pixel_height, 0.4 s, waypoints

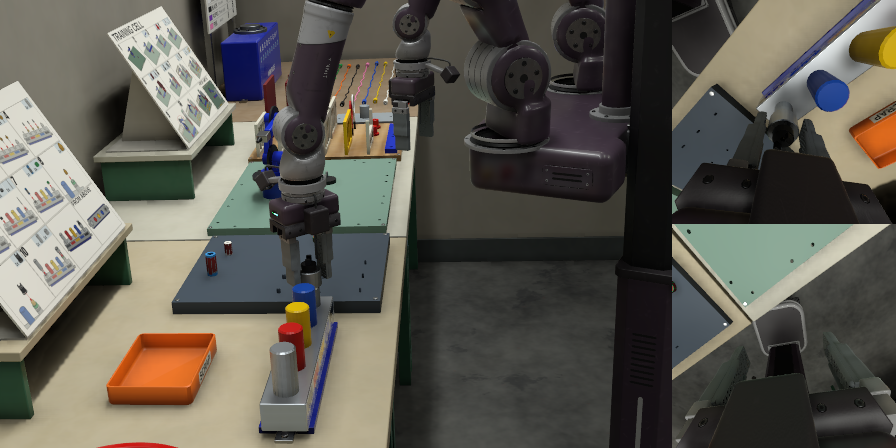R 126 493 1787, 0 100 0, 51 0 86, 94. L -73 566 1315, 0 100 0, -85 0 -53, 43. Base. Camera 648, -2 35 94, 100 6 0

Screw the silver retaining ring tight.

R414136155 L308272081500501500481 B500500500
